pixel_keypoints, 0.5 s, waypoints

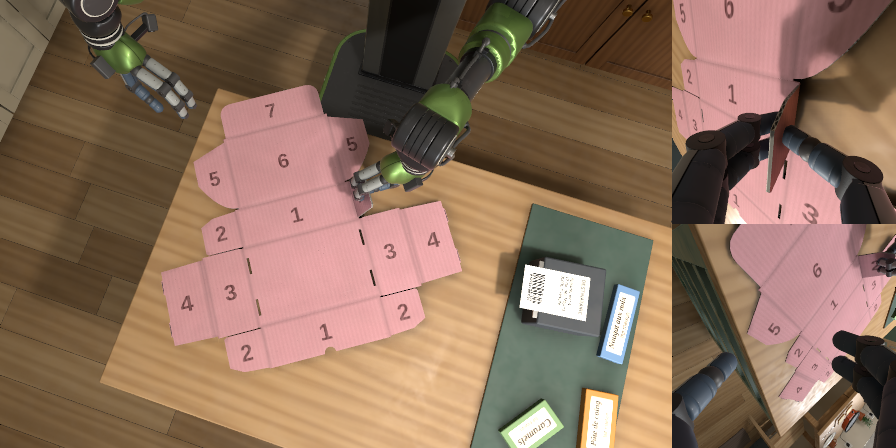R -291 -208 846, 47 57 68, 74 17 -65, 80, tips 0 -49 146, 12 48 147, -12 48 146. L 53 -64 906, -58 30 76, 78 -8 63, 0, tips 0 6 143, 12 -8 145, -12 -8 145. Base. Camera 933, 0 -19 -98

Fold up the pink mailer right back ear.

R281238500320320498348322502t500500500i500500500m500500500 L515340522489406512482410510t500481490i500517492m500518491 B500500500
